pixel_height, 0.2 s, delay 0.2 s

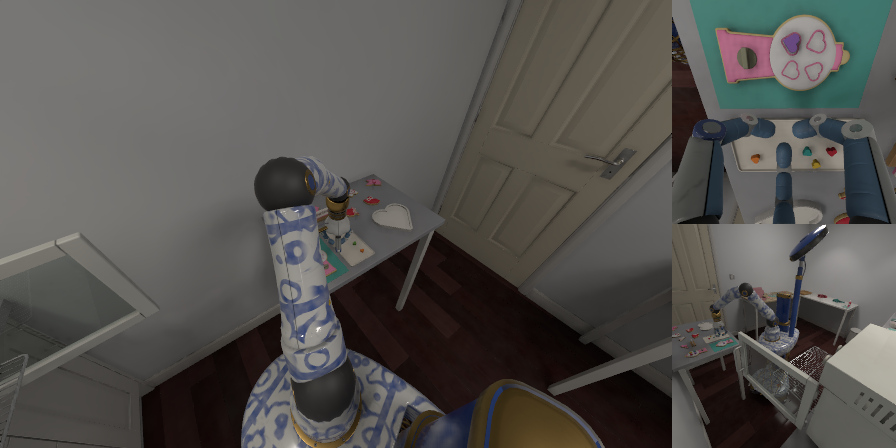R 4 632 570, -1 100 0, -8 0 100, 22, tips 0 -19 133, 16 10 133, -16 9 133. Base. Head -58 43. Camera 678, 0 68 74, 100 0 0

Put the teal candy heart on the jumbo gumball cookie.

R344233039501500500500t500500500i500500500m500500500 B500500500
